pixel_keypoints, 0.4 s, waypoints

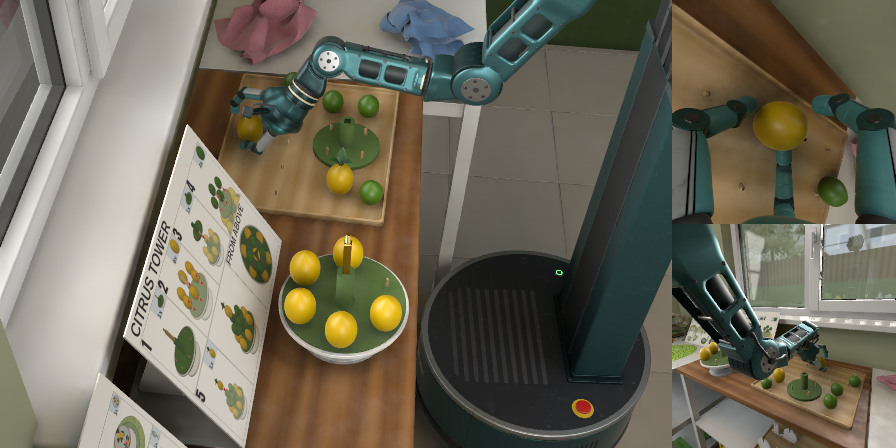R -167 -191 1903, -63 19 75, 16 -92 37, 63, tips 0 -39 153, 35 20 152, -35 20 153. Base. Camera 1320, 4 -68 -74

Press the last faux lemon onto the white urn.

R450327500411371503417335497t500508499i488493500m507496499 B500500500
